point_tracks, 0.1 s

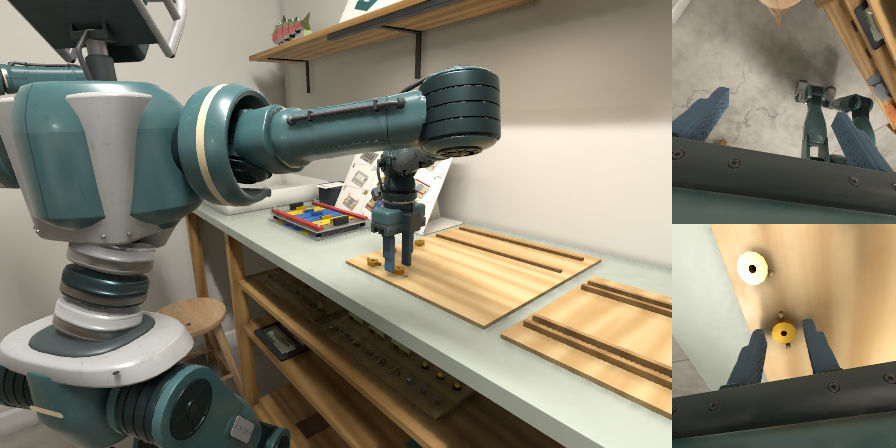R 130 80 775, 3 96 27, 80 -19 57, 39. L -614 -183 1041, 3 96 28, 96 5 -29, 110. Base. Camera 327, -3 -96 -28
0: (398.0, 205.5, 0.742)
1: (386.9, 265.2, 0.757)
2: (406.9, 258.1, 0.792)
10: (107.4, 113.1, 1.008)
11: (134.5, 157.7, 1.023)
12: (98.1, 157.7, 1.060)
base: (0.000, 0.000, 0.000)

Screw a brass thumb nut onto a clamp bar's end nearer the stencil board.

0: (398.1, 208.8, 0.743)
1: (387.1, 268.3, 0.759)
2: (407.1, 261.1, 0.793)
10: (107.4, 113.1, 1.008)
11: (134.5, 157.7, 1.022)
12: (98.1, 157.7, 1.060)
